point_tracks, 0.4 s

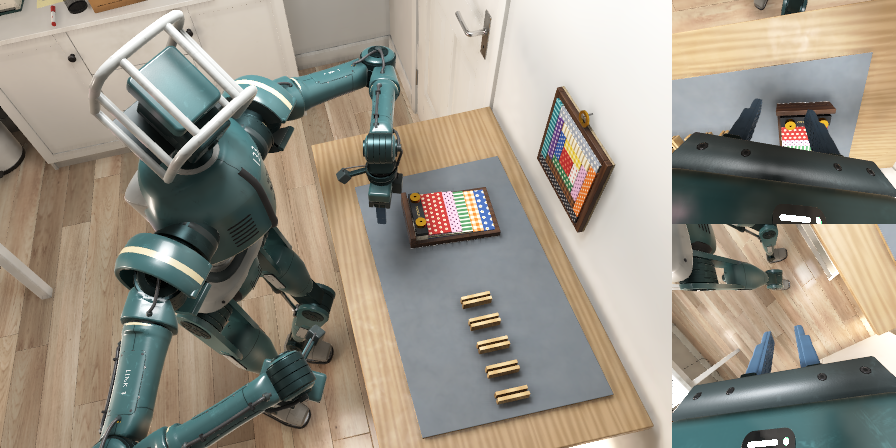R -81 305 1042, -5 34 94, 97 25 -3, 30. L 113 -40 1302, 10 56 82, 17 -82 54, 60. Base. Camera 1237, -11 -56 -82
0: (291.2, 378.9, 0.929)
1: (279.8, 380.3, 1.043)
2: (305.3, 387.1, 1.041)
10: (380.8, 174.3, 1.203)
11: (384.6, 193.0, 1.323)
12: (380.6, 220.2, 1.280)
base: (0.000, 0.000, 0.000)

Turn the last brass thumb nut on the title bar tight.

0: (291.2, 378.9, 0.929)
1: (279.9, 380.3, 1.043)
2: (305.3, 387.1, 1.041)
10: (370.0, 173.7, 1.192)
11: (374.6, 192.6, 1.313)
12: (370.2, 220.0, 1.269)
